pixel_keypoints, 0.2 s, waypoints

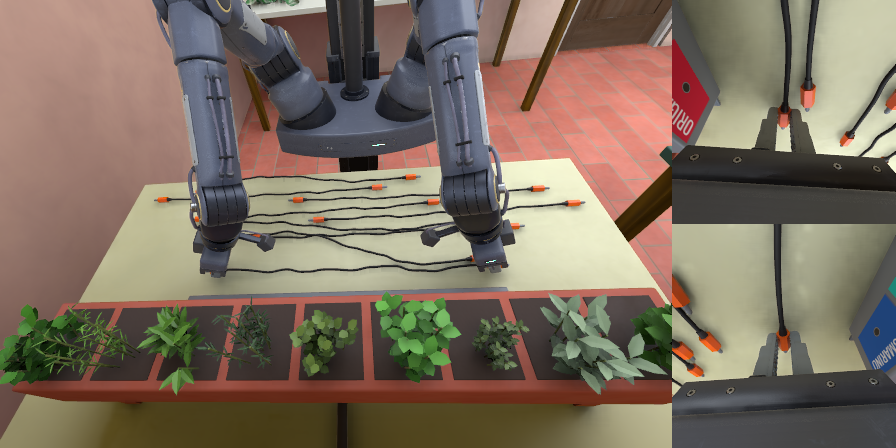R -260 97 663, -33 58 74, 2 79 -61, 14. L 315 77 606, 51 56 66, 8 -79 61, 14. Base. Camera 583, -10 -61 -78

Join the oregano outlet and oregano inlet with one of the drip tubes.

R383498456380545450380558462 L646483454657533448658547462 B500500500
